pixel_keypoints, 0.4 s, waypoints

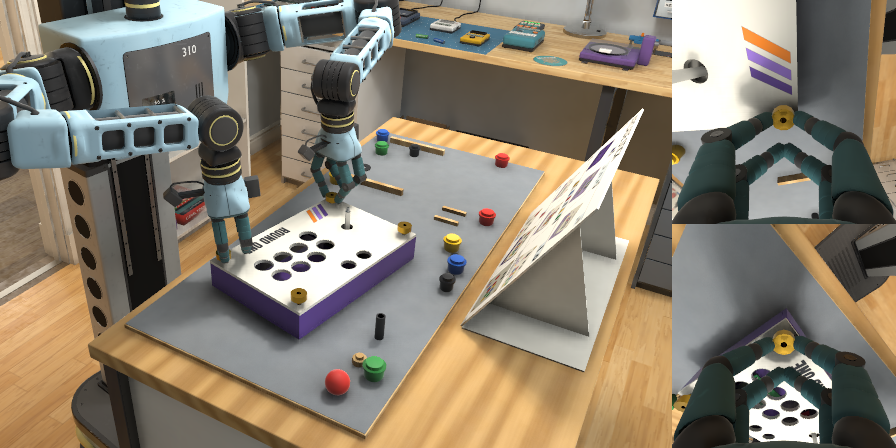R -165 40 1077, 5 84 54, -25 -51 82, 16, tips 18 -16 129, 19 16 130, -19 5 127, -19 -5 126. L 5 -64 1263, 2 82 57, -71 -39 59, 16, tips 20 15 130, 19 -17 130, -19 -4 126, -19 5 126. Base. Camera 679, 3 -86 -52

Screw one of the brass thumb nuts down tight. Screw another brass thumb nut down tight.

R389439499398541503399530492t501529484i498457468m500468474r500532474 L501364500498445496507451503t498471483i501543469m500531474r500468474 B500500500
